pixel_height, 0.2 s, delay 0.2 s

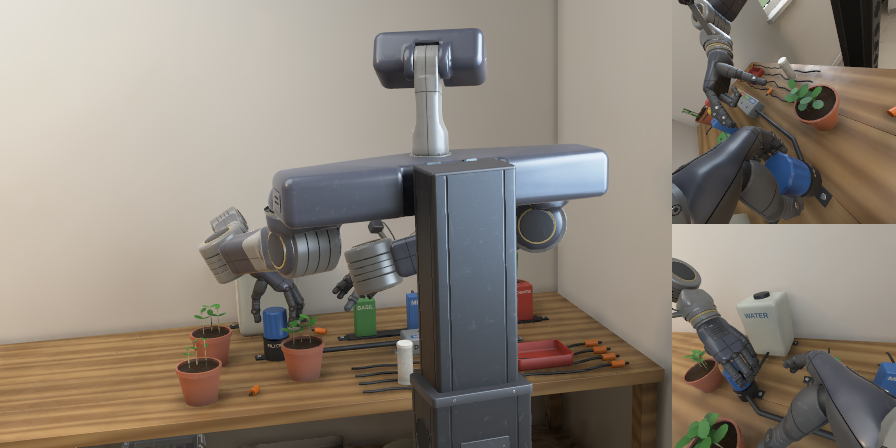R -13 615 2022, -71 70 -12, -17 0 98, 96, tips 15 -12 123, 23 106 124, 6 106 125, -9 40 66, -21 39 59. L -173 662 2046, -8 100 2, -97 -8 22, 63, tips 15 -8 124, 21 -86 126, 4 -86 125, -12 -86 122, -28 -88 109. Base. Camera 754, -1 21 98, 100 5 0

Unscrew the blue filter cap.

R343298139t500500500i500500500l500500500 L274318092500495501483t501484499i499508500m500505500r500506500l500507500 B500500500
